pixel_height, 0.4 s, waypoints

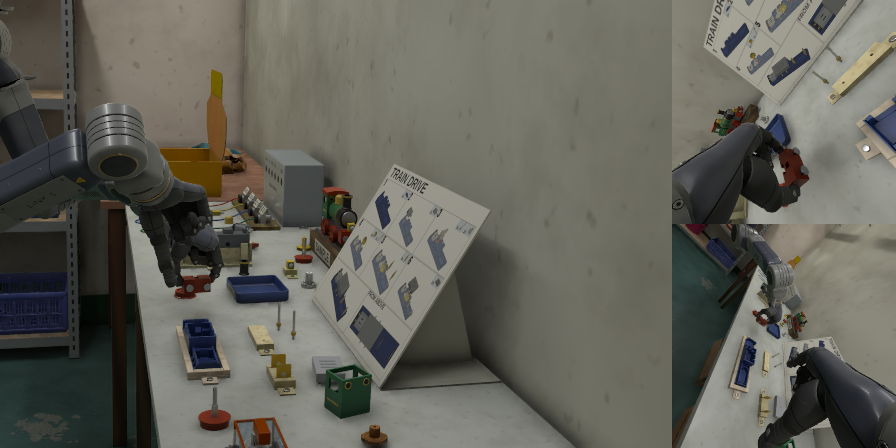R -197 308 1115, 27 94 19, 4 -21 98, 72, tips 15 -12 123, 15 106 124, 6 43 74, -10 40 67, -21 39 60. L -236 452 1501, -9 94 33, -93 5 -37, 27, tips 15 -17 124, 15 -74 125, 6 -44 66, -10 -40 59, -21 -40 53. Base. Camera 517, 1 22 98, 100 -5 0

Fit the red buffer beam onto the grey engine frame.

R179257209500500500499t500500500i500500500m500500500r500500500l500500500 L188258085500537500485t502471493i503528492m500499496r500499499l500499498 B500500500
